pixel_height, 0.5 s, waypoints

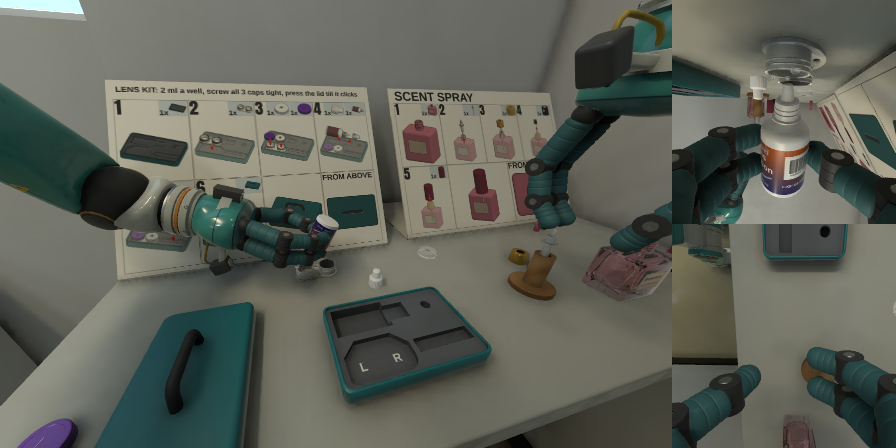R 228 86 181, 0 100 -1, -30 1 95, 32, tips 0 -25 145, 12 24 147, -12 24 147. L -28 151 272, 96 27 11, -11 0 99, 26, tips 0 22 145, 12 -21 146, -12 -21 146. Base. Head -14 26. Camera 216, 0 44 90, 100 0 0

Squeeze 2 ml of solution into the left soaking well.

R590221131500500500501t500499500i500500500m500500500 L315235066500500500486t500488495i500509497m500511496 E500499
